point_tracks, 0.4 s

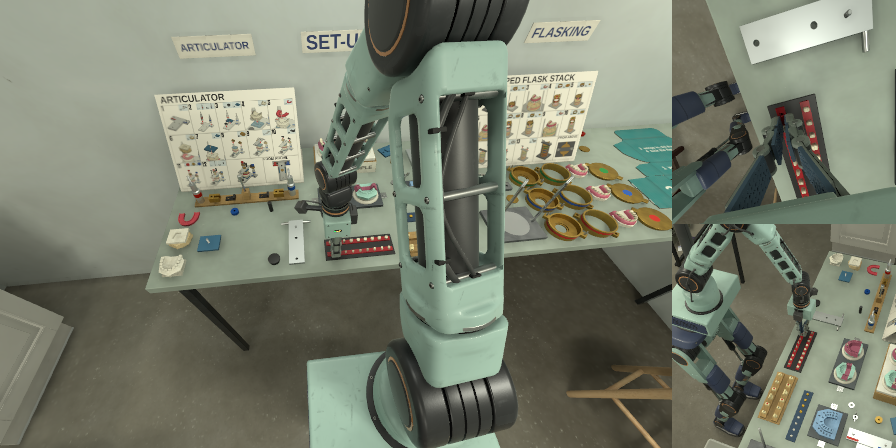R -1 71 763, 0 61 79, -11 -79 61, 6. Base. Camera 674, 0 -61 -79
0: (334.6, 222.1, 0.668)
1: (335.1, 252.5, 0.755)
2: (334.1, 244.6, 0.771)
base: (0.000, 0.000, 0.000)

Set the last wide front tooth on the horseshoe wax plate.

0: (334.1, 212.6, 0.653)
1: (334.7, 244.9, 0.739)
2: (333.7, 236.7, 0.756)
